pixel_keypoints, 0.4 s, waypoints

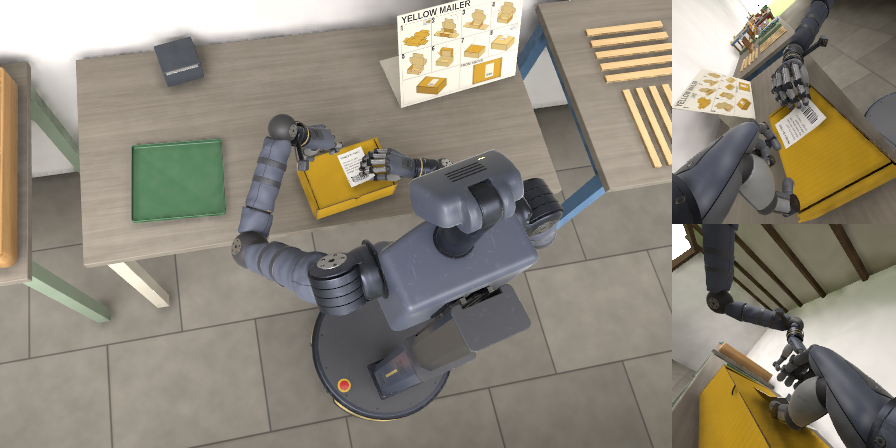R 87 -142 1574, -90 15 42, -44 -31 -84, 29, tips 15 22 124, 21 66 125, 4 66 125, -13 66 122, -28 68 109. L -41 -189 1563, -6 35 94, -93 32 -18, 28, tips 16 -17 106, 16 -77 108, 6 -43 74, -10 -40 66, -22 -39 59. Base. Camera 1534, 6 -35 -94

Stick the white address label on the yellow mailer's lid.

R567415500529431498525424503t500505500i500500500m500500500r500500500l500500500 L500358521495404513507398512t500500500i500500500m500500500r500500500l500500500 B500500500
